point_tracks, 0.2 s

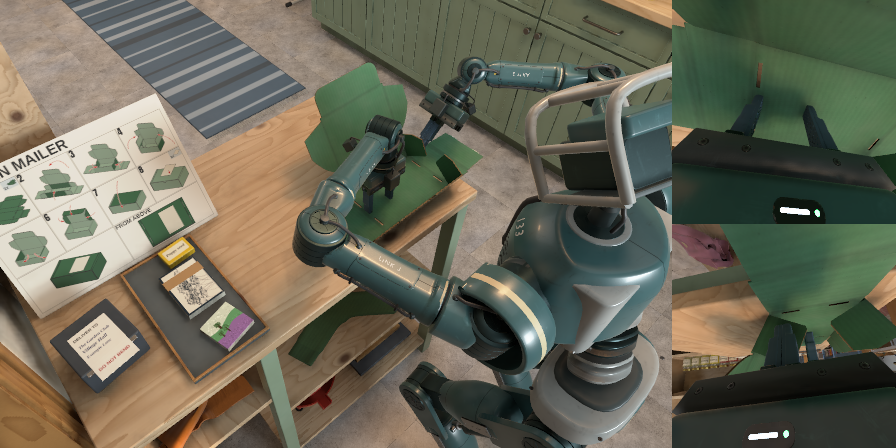R 215 -201 1277, -53 79 31, 66 61 -44, 0. L 101 -56 1202, 2 63 78, 75 -52 40, 57. Base. Camera 1761, -2 -63 -77
0: (449.0, 101.3, 1.240)
1: (417.7, 140.6, 1.281)
2: (423.5, 145.0, 1.273)
10: (380.5, 162.8, 1.108)
11: (389.4, 191.4, 1.217)
12: (365.9, 207.7, 1.186)
base: (0.000, 0.000, 0.000)

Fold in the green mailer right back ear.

0: (443.5, 107.7, 1.222)
1: (411.2, 146.3, 1.270)
2: (418.4, 152.0, 1.260)
10: (380.4, 165.4, 1.113)
11: (389.4, 193.5, 1.222)
12: (366.0, 210.0, 1.191)
